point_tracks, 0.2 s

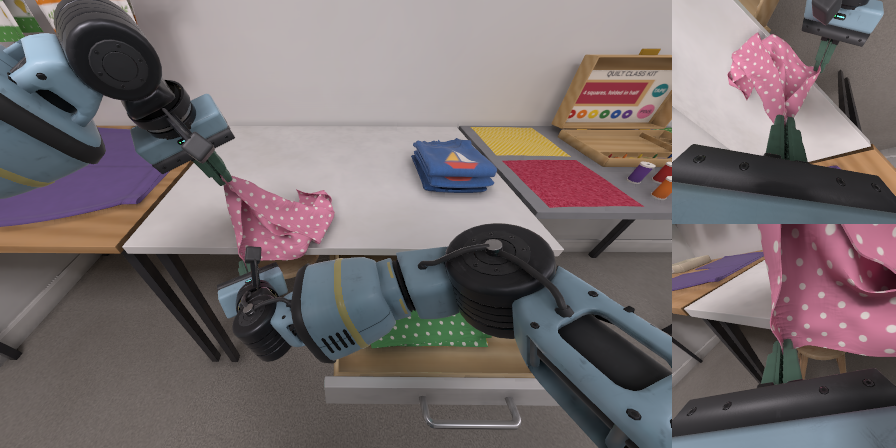R -194 90 552, -44 -29 85, 88 -33 34, 2. L -194 -82 436, 11 41 90, -86 49 -12, 2. Base. Head 0 42. Camera 1199, 0 -74 -67
0: (254.6, 294.5, 0.450)
1: (239.9, 267.0, 0.548)
2: (250.0, 263.1, 0.556)
10: (172.3, 119.7, 0.327)
11: (214.6, 177.8, 0.435)
12: (226.7, 171.5, 0.437)
base: (0.000, 0.000, 0.000)
head: (0.000, 0.733)

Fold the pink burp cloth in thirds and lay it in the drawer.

0: (256.6, 293.0, 0.428)
1: (240.8, 266.4, 0.527)
2: (250.3, 262.4, 0.534)
10: (168.7, 116.2, 0.325)
11: (213.6, 175.7, 0.431)
12: (224.3, 169.9, 0.434)
